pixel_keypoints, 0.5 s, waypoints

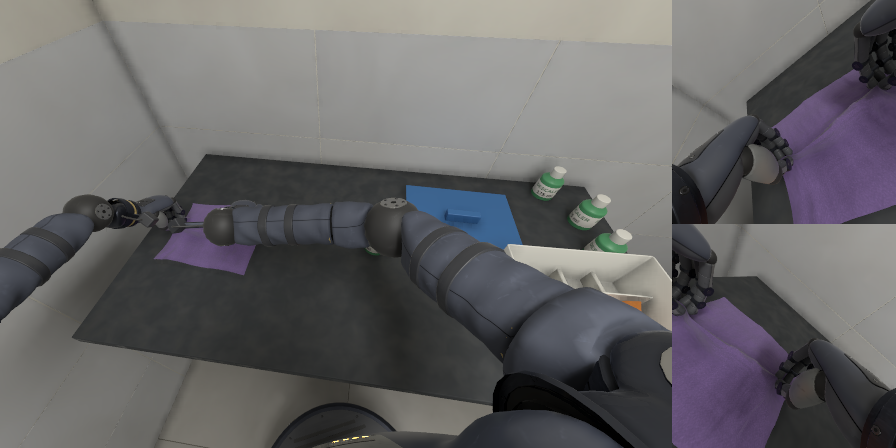R -240 16 733, -6 51 86, -4 -86 51, 0, tips 16 42 122, 21 56 124, 4 57 125, -13 53 122, -27 55 109. L -424 7 741, 8 57 82, -20 82 -54, 0, tips 16 -41 123, 20 -55 125, 4 -56 124, -12 -52 122, -27 -54 109. Base. Head -15 50. Camera 606, 0 -64 -77

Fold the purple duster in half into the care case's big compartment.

R395460481408506482409496483t500505498i500497499m500498499r500500500l500500500 L312452478338503478343490485t501492497i500507498m500502500r500501500l500501500 B500500500
